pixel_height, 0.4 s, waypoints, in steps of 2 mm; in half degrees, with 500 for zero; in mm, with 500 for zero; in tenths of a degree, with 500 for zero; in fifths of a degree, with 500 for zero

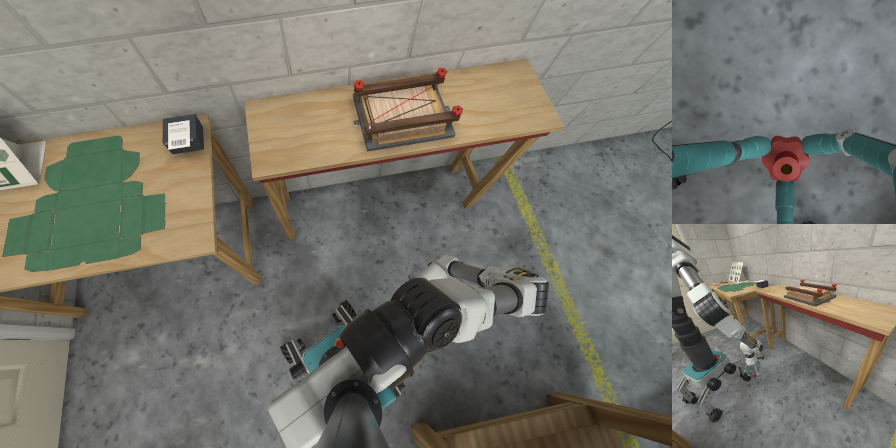R 355 1426 224, 3 100 -2, 60 -3 -80, 29, tips 0 -18 197, 18 12 198, -20 13 199. Base. Head -34 69. Camera 1788, 0 93 36, 100 0 0

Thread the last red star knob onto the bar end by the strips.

R424271211494497490519t499534487i448474470m555470465 B500500500
